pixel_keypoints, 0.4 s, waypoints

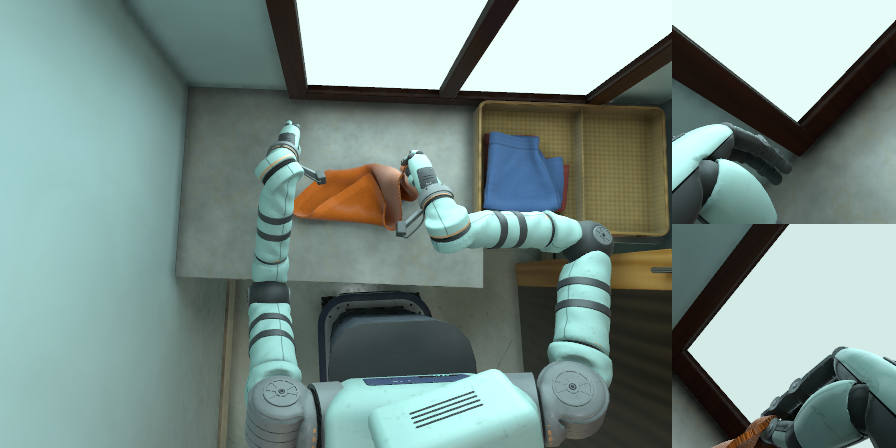R 146 -123 1019, -17 -24 95, -15 -95 -27, 0, tips 13 32 105, 18 41 105, 4 38 105. L -94 -173 1108, -1 12 99, 0 99 -12, 51, tips 12 -8 104, 17 -71 105, 4 -71 106. Base. Camera 1989, 0 -11 -99

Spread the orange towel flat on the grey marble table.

R587423485568416486567401485t504534481i497477486m501488493 L453360500457405500458364500t500500500i500499500m500499500 B500500500
